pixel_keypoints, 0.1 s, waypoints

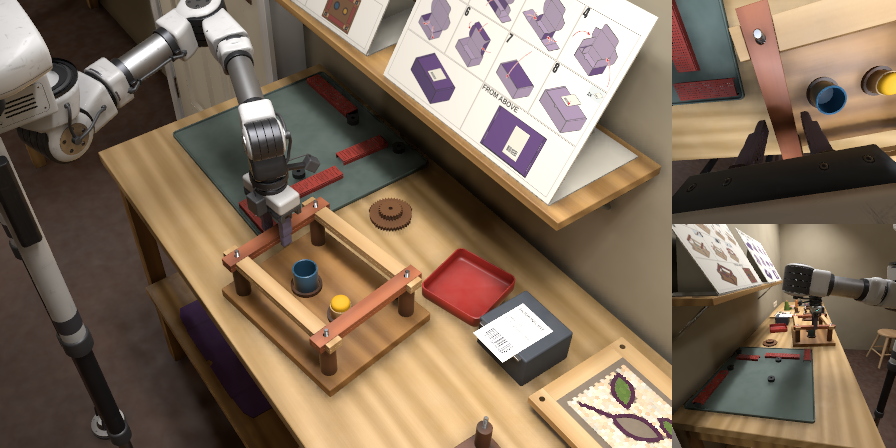R -113 14 1553, 4 70 71, 66 51 -55, 46. Base. Camera 2018, -4 -71 -70

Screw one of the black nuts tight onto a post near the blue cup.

R433434495429491496451517495 B499500500
